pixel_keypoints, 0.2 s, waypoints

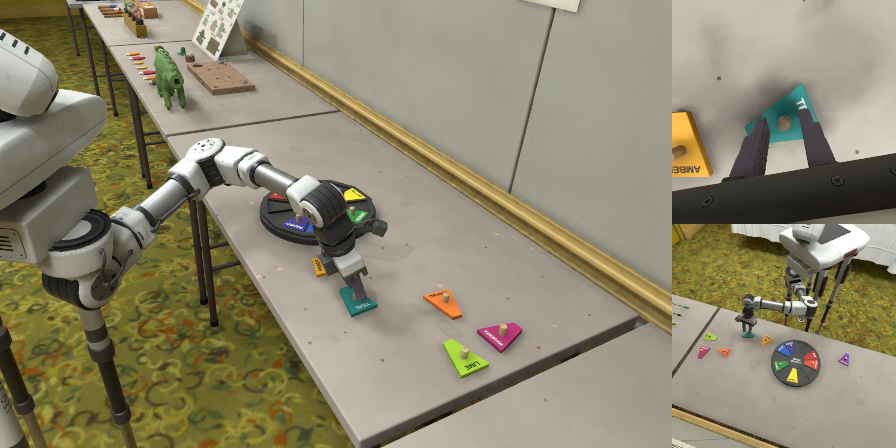R 42 131 1069, 29 74 61, 37 50 -78, 31. Base. Camera 715, 4 -85 -53

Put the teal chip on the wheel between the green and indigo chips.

R502540507
